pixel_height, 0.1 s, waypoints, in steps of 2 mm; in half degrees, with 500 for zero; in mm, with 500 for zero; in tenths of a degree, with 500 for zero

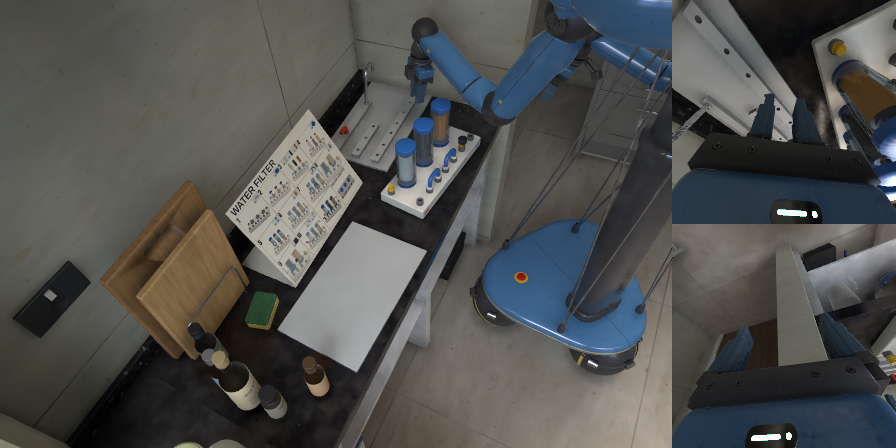R 551 1120 1349, -23 95 19, -62 0 -78, 94. L 117 1076 1326, -11 99 -4, 31 0 -95, 28. Base. Camera 1988, -11 79 61, 99 13 0

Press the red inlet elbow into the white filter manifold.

R552087434 L388093466503467496500 B500499500
